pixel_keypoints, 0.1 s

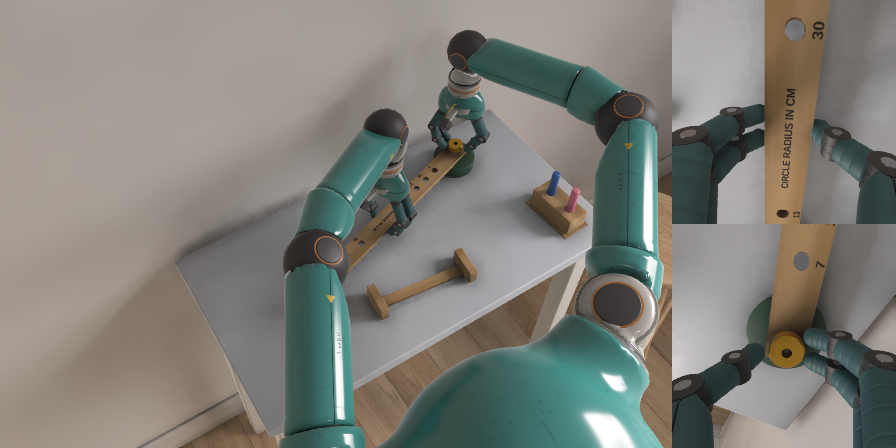R 244 -164 1449, 5 60 80, -88 -36 32, 32, tips 0 -25 145, 12 24 146, -12 24 147. L 97 -8 1370, 6 63 77, -75 -48 45, 32, tips 0 29 145, 12 -21 146, -12 -21 146. Base. Camera 1138, -5 -60 -80

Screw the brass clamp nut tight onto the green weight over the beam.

R624312500630377505607377495t500500500i500499500m500500500 L549429500542486498557499503t500482495i500516494m500515495 B500500500
